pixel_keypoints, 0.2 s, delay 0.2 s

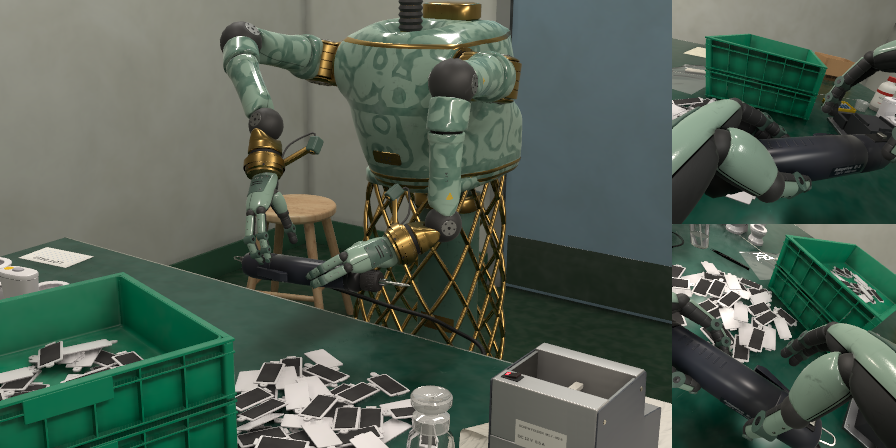R -88 34 1521, 33 93 18, -46 33 -82, 71, tips 13 -2 105, 18 81 105, 3 81 105. L -23 75 1505, -77 38 51, 47 -21 86, 31, tips 11 -17 105, 16 -61 105, 3 -59 105. Camera 617, -1 -96 -29

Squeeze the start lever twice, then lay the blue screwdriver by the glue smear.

R422454504464546504433578502t500500500i500500500m500500500 L546528500490567496478575504t507464486i501525491m500513495
